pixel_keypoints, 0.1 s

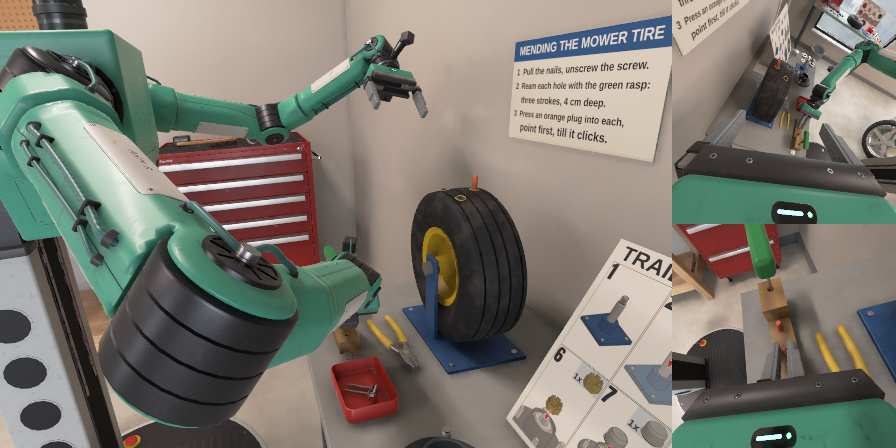R 12 179 811, -6 44 90, 99 -9 10, 10. L 145 -263 924, 16 80 -57, -93 -6 -36, 110. Base. Camera 483, -6 -94 -32

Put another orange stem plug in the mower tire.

R510608500500634501510632499 L550278500537318500587332500 B500500500
